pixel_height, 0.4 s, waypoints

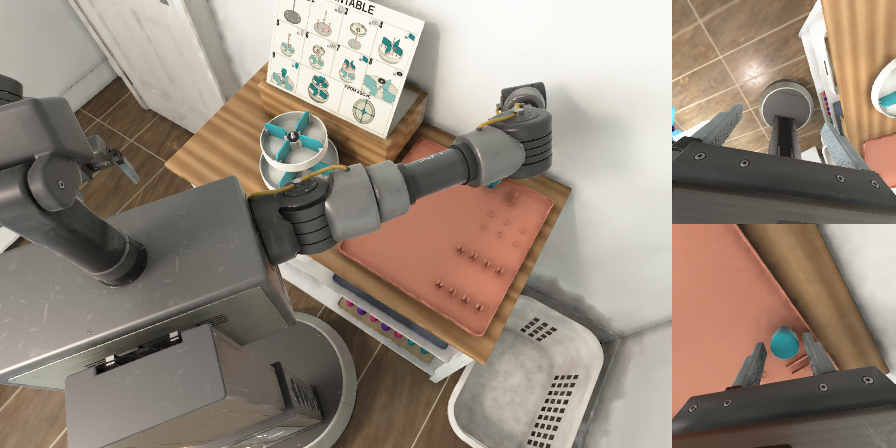R 384 956 619, 0 100 0, 86 0 51, 52. L -530 691 456, 0 100 0, 94 0 35, 110. Base. Camera 1003, -5 89 45, 100 6 0

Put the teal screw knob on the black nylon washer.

R493176043500501499500 L105186312 B501500500
